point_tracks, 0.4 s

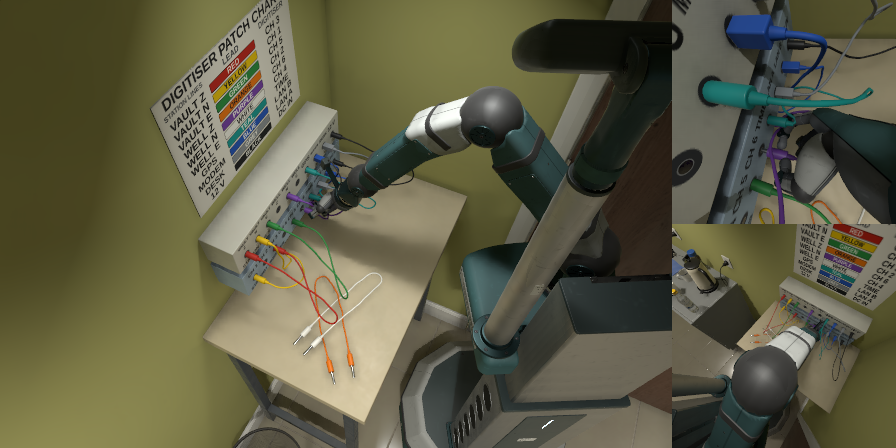R -66 -23 1273, -79 48 38, 37 -11 92, 1, tips 12 35 105, 27 57 106, 7 45 63. Base. Camera 2004, -4 -57 -82
0: (346.6, 191.0, 1.228)
1: (307.8, 214.7, 1.264)
2: (311.3, 213.9, 1.283)
3: (0.012, 0.035, 0.105)
4: (0.027, 0.057, 0.106)
5: (0.007, 0.045, 0.063)
base: (0.000, 0.000, 0.000)

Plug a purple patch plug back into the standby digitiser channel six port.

0: (341.1, 189.7, 1.234)
1: (302.9, 213.7, 1.269)
2: (306.1, 212.9, 1.288)
3: (0.020, 0.053, 0.096)
4: (0.021, 0.048, 0.100)
